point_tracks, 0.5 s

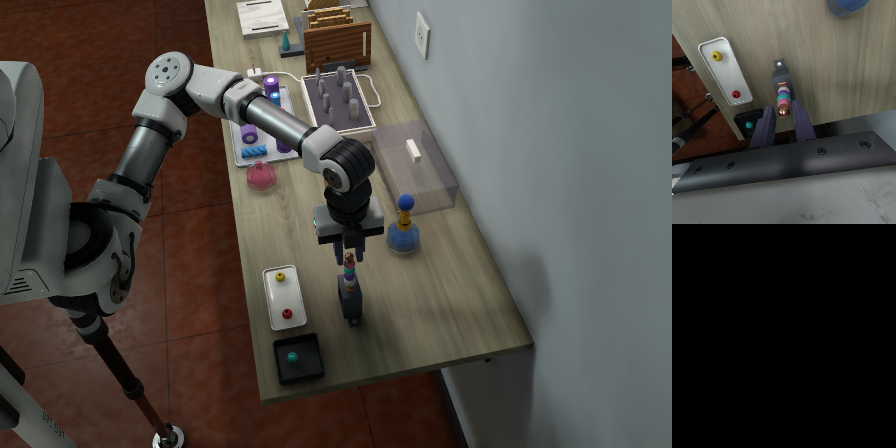R 24 57 1086, 3 65 76, 98 -16 10, 24. Camera 1020, -3 -65 -76
0: (347.4, 210.2, 0.995)
1: (336.1, 256.8, 1.084)
2: (360.5, 252.6, 1.089)

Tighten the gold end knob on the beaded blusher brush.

0: (347.2, 210.7, 0.995)
1: (339.8, 256.5, 1.085)
2: (356.5, 253.9, 1.088)
